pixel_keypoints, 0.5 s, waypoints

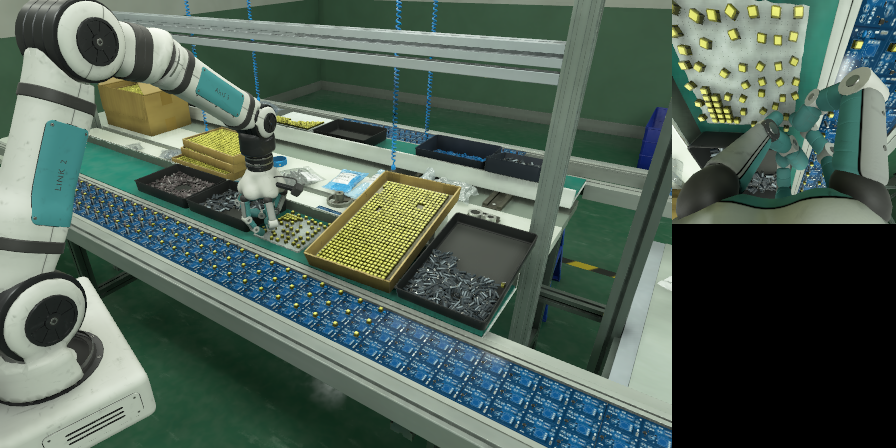R -160 8 1107, 2 87 48, -100 5 -5, 30, tips 0 28 100, 26 -9 109, 9 11 147, -16 21 108, -8 -4 147. Base. Camera 565, -2 -87 -49

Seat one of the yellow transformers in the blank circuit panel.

R425431500440502500421503500t500500500i500500500m496498500r500500501l495500500 B501499500
